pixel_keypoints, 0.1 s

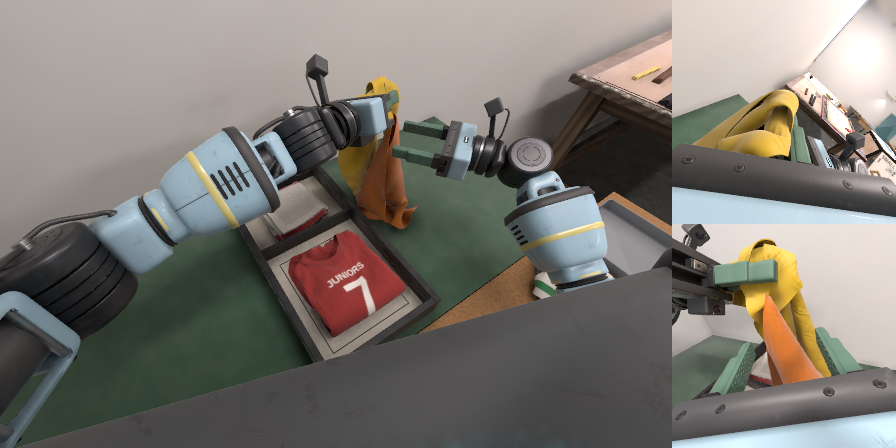R 130 -162 586, -93 -28 26, 38 -72 58, 74. L 93 -220 538, 65 -52 55, 71 18 -68, 3. Base. Head -15 52. Camera 1398, 0 -61 -79

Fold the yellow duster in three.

R618385515548387515561346514 L508346499556311502547313496
